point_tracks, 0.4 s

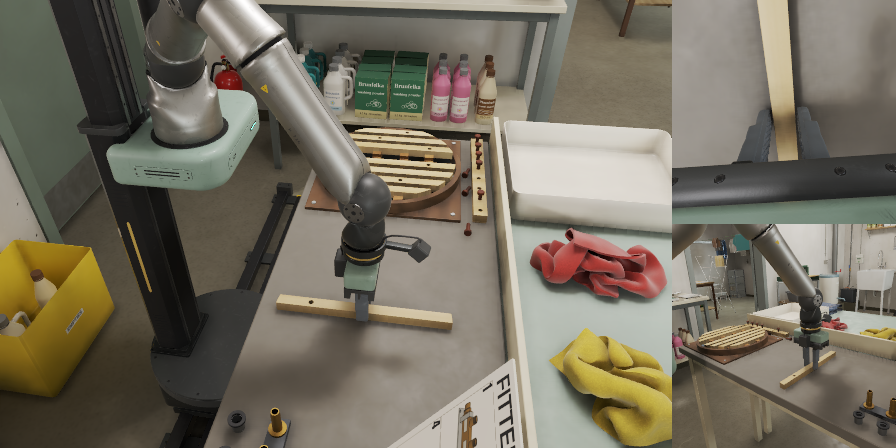R 47 139 918, 3 78 62, -18 62 -77, 25. Base. Camera 703, -2 -78 -62
0: (363.0, 252.3, 0.843)
1: (364.3, 295.8, 0.935)
2: (360.7, 315.3, 0.901)
base: (0.000, 0.000, 0.000)

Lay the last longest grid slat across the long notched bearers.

0: (362.8, 253.7, 0.845)
1: (363.2, 302.3, 0.928)
2: (361.6, 311.0, 0.912)
